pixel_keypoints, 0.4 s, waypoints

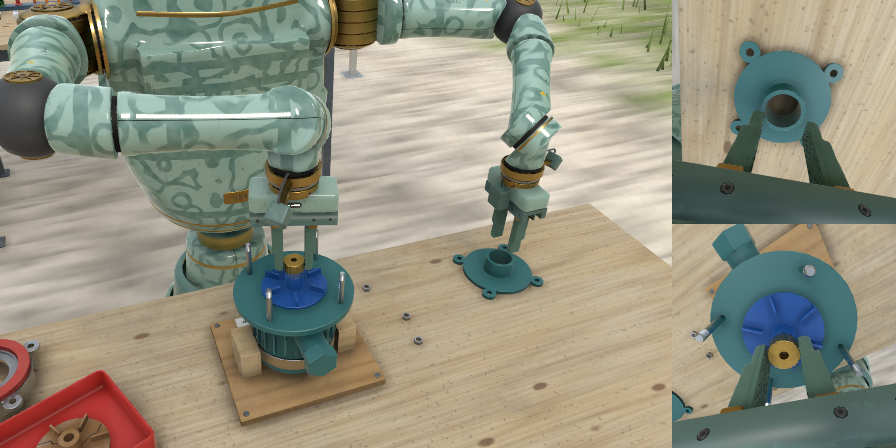R -58 48 835, -4 81 59, -100 2 -9, 29. L 302 25 1084, -3 82 57, 38 54 -75, 39. Base. Camera 720, 4 -81 -58

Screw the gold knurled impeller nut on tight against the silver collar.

R458440500467560483448541515 L681433500 B500500500
